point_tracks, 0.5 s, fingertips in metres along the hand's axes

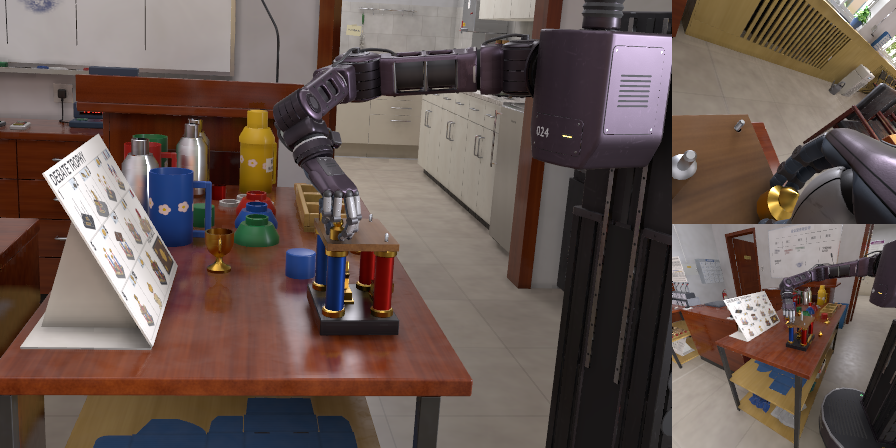R 3 10 1299, -5 97 24, 67 21 -72, 23, tips 13 21 105, 20 57 105, 6 57 106, -8 34 56, -18 33 50. Base. Camera 1245, 5 -97 -23
0: (340.8, 154.9, 1.271)
1: (327.9, 226.5, 1.314)
2: (346.0, 232.4, 1.283)
3 thumb: (0.013, 0.021, 0.105)
4 index: (0.020, 0.057, 0.105)
5 middle: (0.006, 0.057, 0.106)
6 ring: (-0.008, 0.034, 0.056)
7 little: (-0.018, 0.033, 0.050)
base: (0.000, 0.000, 0.000)

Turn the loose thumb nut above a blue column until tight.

0: (341.3, 155.2, 1.270)
1: (333.1, 228.1, 1.307)
2: (341.4, 231.3, 1.290)
3 thumb: (0.015, 0.043, 0.098)
4 index: (0.019, 0.047, 0.103)
5 middle: (0.005, 0.046, 0.102)
6 ring: (-0.008, 0.034, 0.054)
7 little: (-0.018, 0.033, 0.048)
